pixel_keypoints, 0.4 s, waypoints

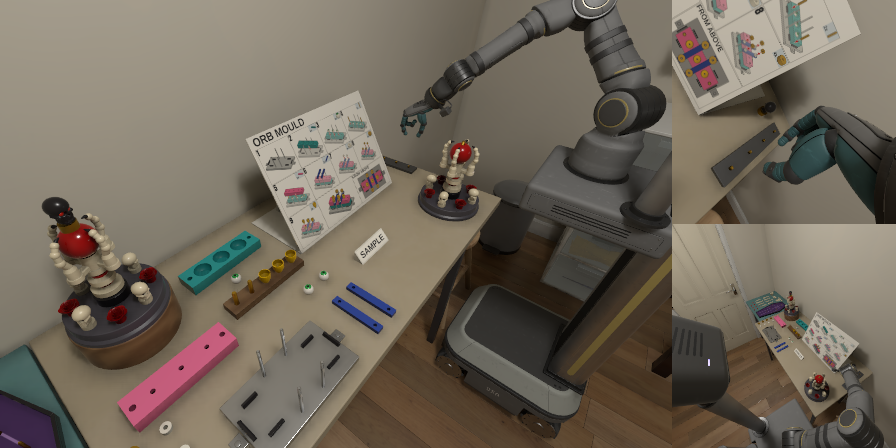R 239 -287 1069, 8 66 75, -92 -24 31, 16, tips 13 19 105, 13 59 106, 5 36 62. Base. Camera 1400, 0 -77 -64

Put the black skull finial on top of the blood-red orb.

R529320589531372574524372568t499500500i500499500m500500500 B500500500
